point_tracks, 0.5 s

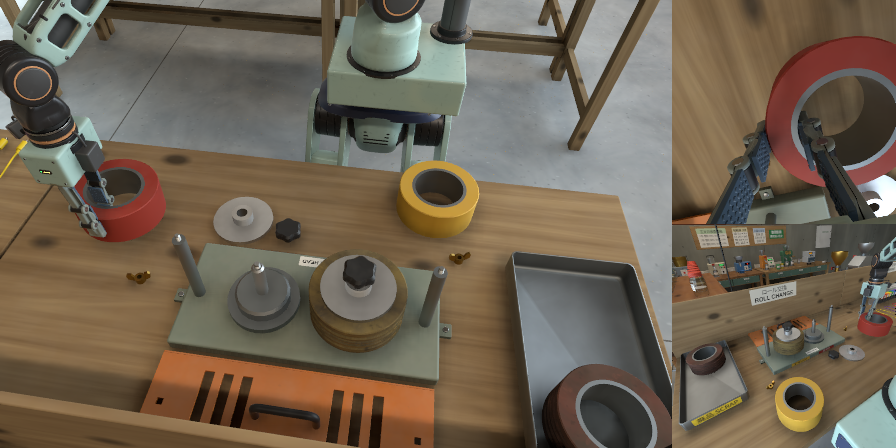R -406 -11 823, -1 65 76, 15 -75 64, 30. Base. Camera 729, 1 -63 -77
0: (71.0, 165.0, 0.732)
1: (92.4, 227.5, 0.807)
2: (106.2, 205.8, 0.840)
base: (0.000, 0.000, 0.000)

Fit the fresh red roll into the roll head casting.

0: (53.2, 113.2, 0.627)
1: (82.2, 187.1, 0.707)
2: (94.6, 168.9, 0.732)
